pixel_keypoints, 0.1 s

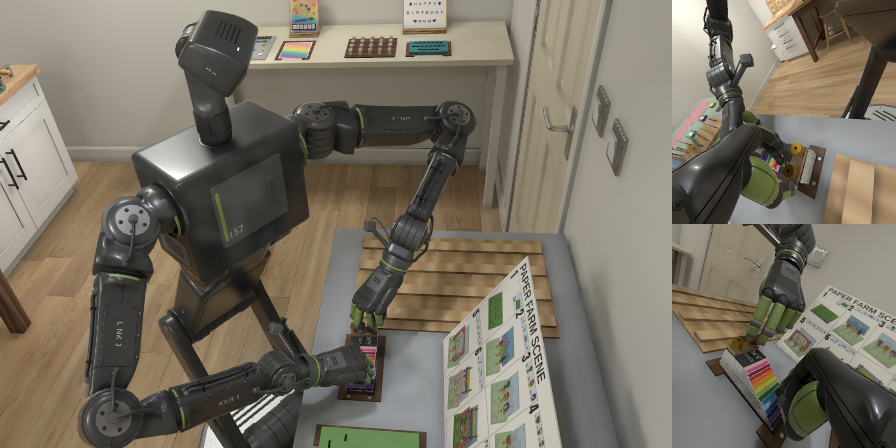R 45 309 1252, 34 51 79, 86 -51 -4, 0, tips 21 44 80, 17 48 125, 6 44 74, -10 40 66, -22 38 60. L 77 211 1309, 9 78 62, 76 -46 46, 25, tips 15 -26 124, 24 -67 125, 6 -67 125, -10 -41 66, -21 -40 59. Base. Camera 1069, -7 -78 -63

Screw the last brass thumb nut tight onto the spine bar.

R501689500t500500500i500500500m500500500r500500500l500500500 L531587503539637503528653501t501500500i500499500m500499500r500500500l500500499 B500500500
